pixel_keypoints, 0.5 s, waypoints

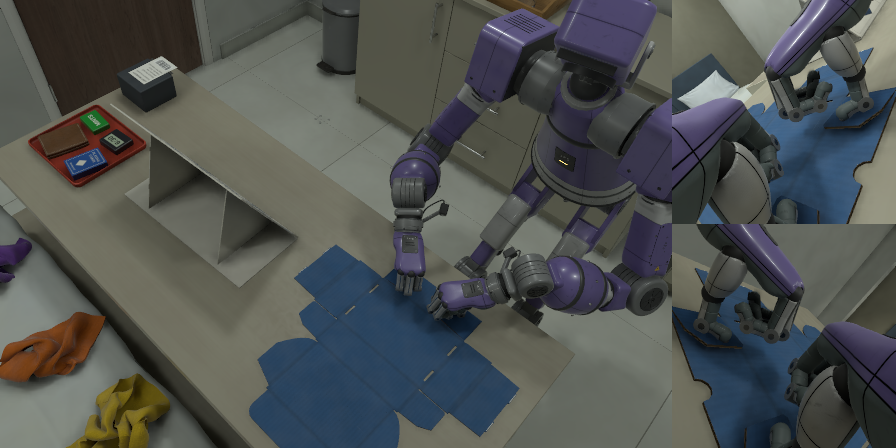R 165 153 1313, -4 85 53, -2 53 -85, 4, tips 16 20 106, 20 35 72, 6 44 75, -10 40 66. L 219 192 1282, -35 61 71, 93 17 32, 4, tips 15 -20 106, 20 -35 72, 6 -43 74, -10 -40 66. Base. Camera 1121, 3 -64 -77

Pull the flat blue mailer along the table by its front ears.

R575505458569562472574580464t502503500i497536535m500500500r500500500 L635569447619619454603612457t501497500i496463536m500500500r500500500 B500500500
